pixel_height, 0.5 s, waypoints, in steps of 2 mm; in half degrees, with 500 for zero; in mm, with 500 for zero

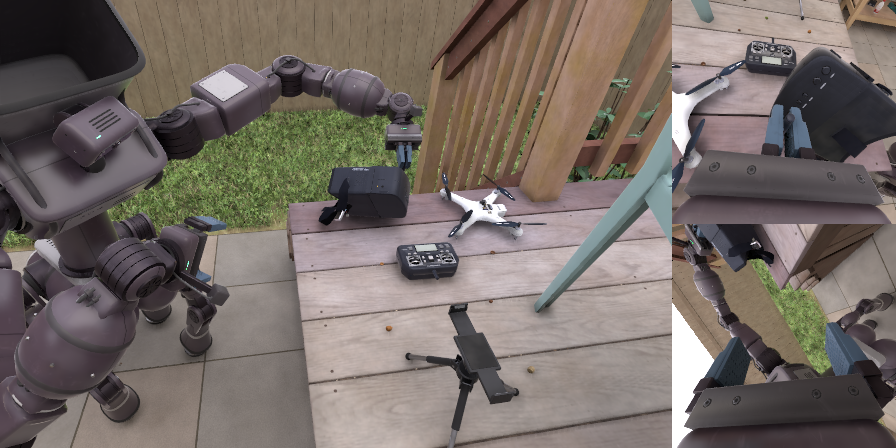R -223 499 534, 31 52 80, -31 85 -43, 93. L 201 555 960, 3 51 -86, -100 0 -4, 7. Camera 1483, 1 63 78, 100 -2 0

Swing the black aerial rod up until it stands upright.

R205249492 L404161465501503500525
